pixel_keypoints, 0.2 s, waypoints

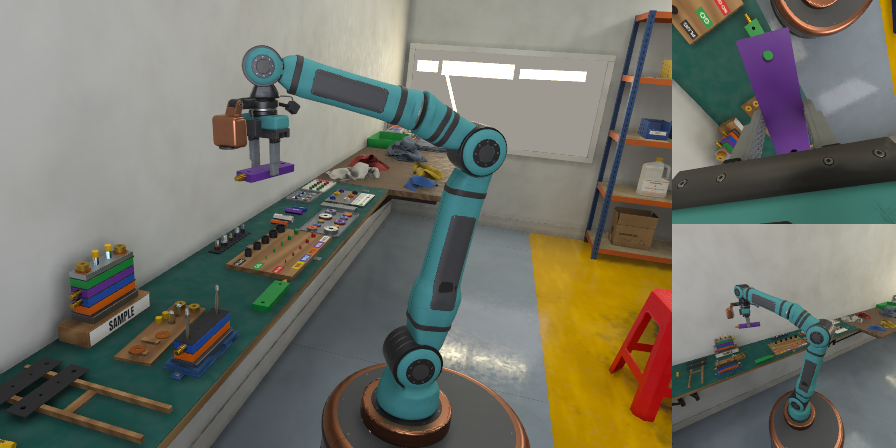R -162 -127 1184, -1 95 30, 83 18 -53, 44. Base. Camera 1442, 6 -94 -32

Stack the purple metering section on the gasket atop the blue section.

R394388412387471408409474421 B500500500
